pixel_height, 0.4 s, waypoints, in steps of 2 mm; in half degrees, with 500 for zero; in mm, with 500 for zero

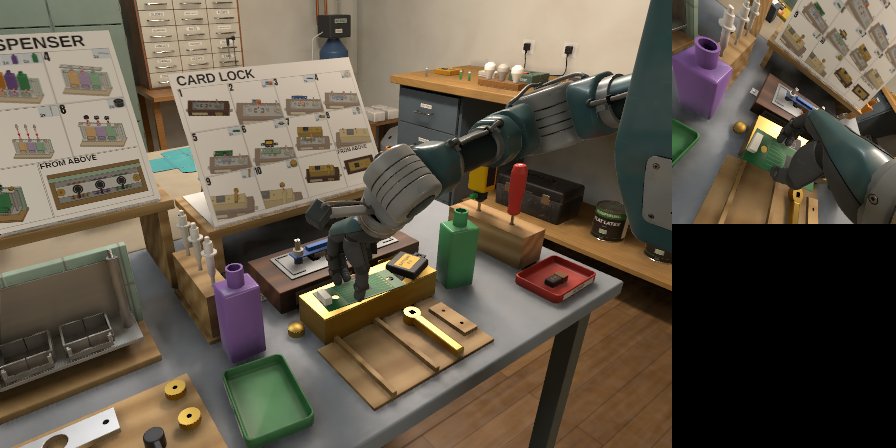R 15 392 602, -1 100 0, -44 0 90, 37, tips 13 19 124, 24 69 125, 6 73 125, -10 42 56, -22 42 51. Camera 1288, -1 44 90, 100 1 0

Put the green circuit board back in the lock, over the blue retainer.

R315227464500492500485t503522494i499490497m499488496r500500500l500500500
